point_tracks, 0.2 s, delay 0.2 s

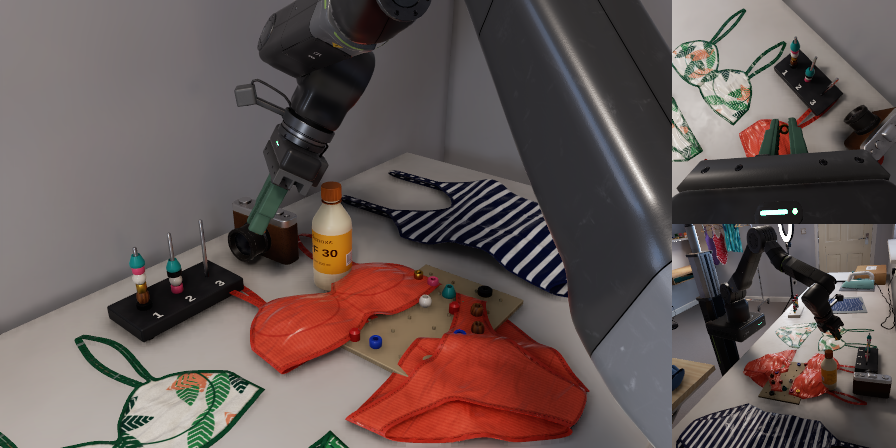R -103 -5 838, -47 83 29, -21 -43 88, 13. Base. Camera 526, -1 -90 -45
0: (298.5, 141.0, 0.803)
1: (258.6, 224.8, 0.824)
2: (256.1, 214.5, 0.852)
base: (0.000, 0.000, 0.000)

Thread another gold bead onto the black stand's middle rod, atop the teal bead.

0: (232.9, 126.3, 0.822)
1: (194.8, 205.6, 0.851)
2: (195.4, 199.6, 0.869)
